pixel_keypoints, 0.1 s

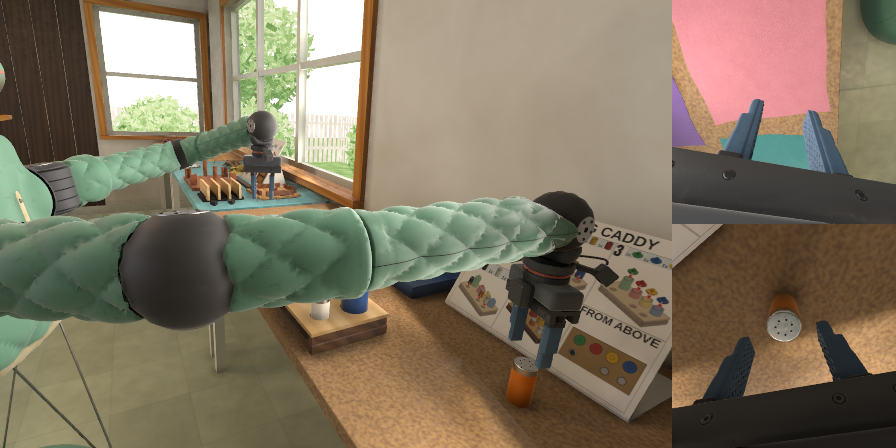R 310 195 612, -5 96 29, 13 29 -95, 62. L -227 -90 1185, -5 96 29, -99 -1 -14, 40. Base. Camera 1235, 5 -96 -29

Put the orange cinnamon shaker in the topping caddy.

R706580501 L426398500 B500500500
